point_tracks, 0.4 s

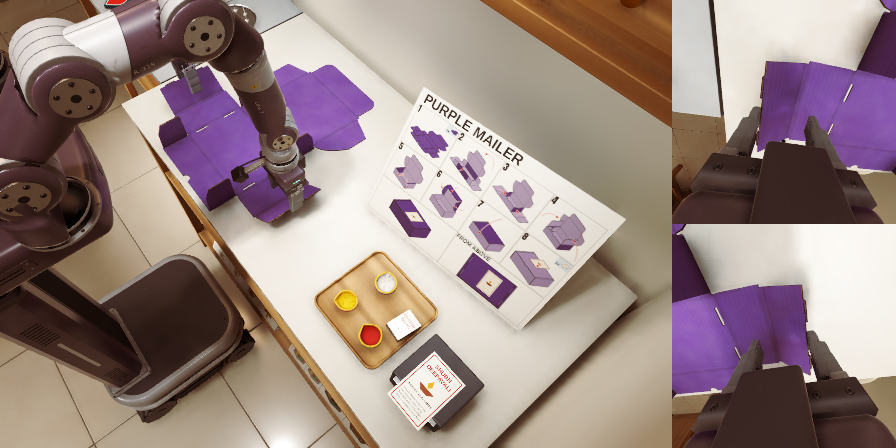R -109 -67 1022, -2 46 89, 61 71 -35, 64. L -377 -369 1195, 4 52 85, 61 66 -43, 64. Base. Camera 917, -1 -49 -87
0: (280.9, 160.6, 0.915)
1: (274.4, 179.4, 1.037)
2: (296.5, 205.8, 1.007)
10: (171.8, 39.1, 1.093)
11: (195.7, 88.0, 1.177)
12: (180.1, 70.6, 1.214)
base: (0.000, 0.000, 0.000)

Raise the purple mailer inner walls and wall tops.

0: (272.9, 147.8, 0.913)
1: (266.7, 167.7, 1.034)
2: (288.3, 193.7, 1.006)
10: (175.5, 40.1, 1.070)
11: (199.5, 90.2, 1.152)
12: (183.9, 73.3, 1.190)
